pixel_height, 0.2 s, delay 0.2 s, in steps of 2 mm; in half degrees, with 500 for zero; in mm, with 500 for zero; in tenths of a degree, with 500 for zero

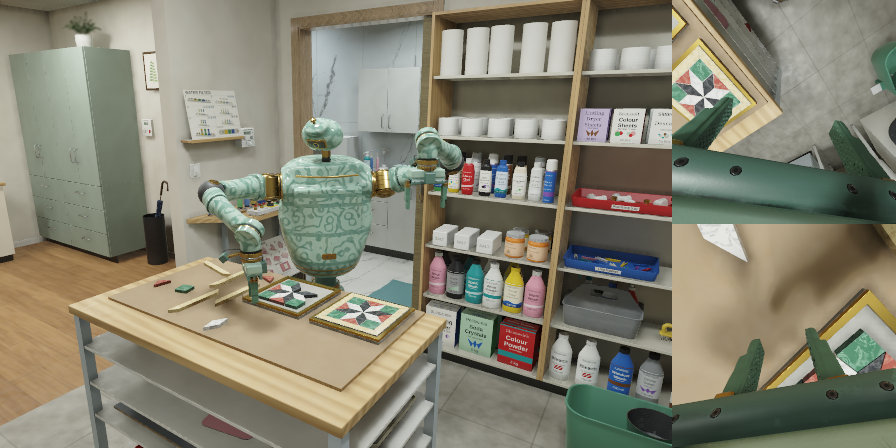R -264 601 1374, 0 100 0, -32 0 95, 48. L 297 337 1519, 0 100 0, 99 0 13, 110. Base. Camera 1555, 0 26 97, 100 0 0

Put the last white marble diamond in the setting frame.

R223304475500493501500
